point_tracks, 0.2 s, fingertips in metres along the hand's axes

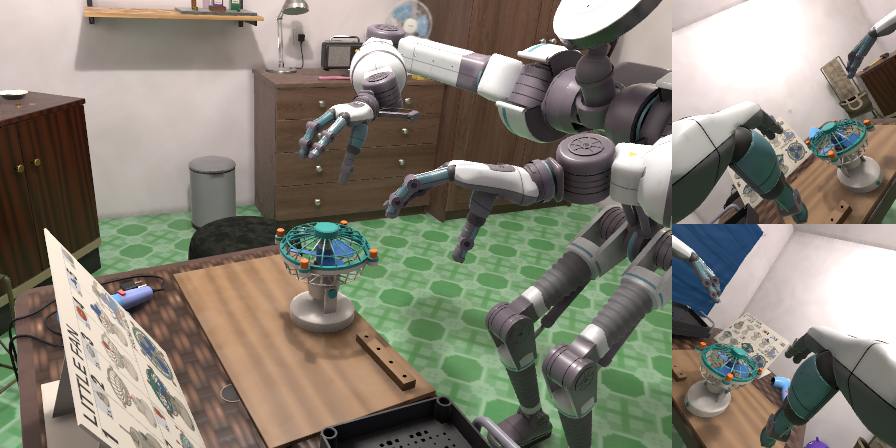R -15 -122 1181, -39 92 -9, -46 -28 -84, 119, tips 22 -14 152, 30 130 153, 6 130 154. L 148 8 910, -61 74 28, 79 54 29, 119, tips 22 14 152, 30 -130 153, 6 -130 155. Base. Camera 1338, 5 -91 -40
0: (350.2, 112.1, 1.192)
1: (342.9, 175.8, 1.240)
2: (311.4, 151.1, 1.122)
3 thumb: (0.022, -0.014, 0.152)
4 index: (0.030, 0.130, 0.153)
5 middle: (0.006, 0.130, 0.154)
10: (479.1, 170.9, 0.876)
11: (459.0, 251.2, 0.930)
12: (394.7, 204.0, 0.890)
13 thumb: (0.022, 0.014, 0.152)
14 index: (0.030, -0.130, 0.153)
15 middle: (0.006, -0.130, 0.155)
base: (0.000, 0.000, 0.000)

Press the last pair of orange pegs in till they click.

done
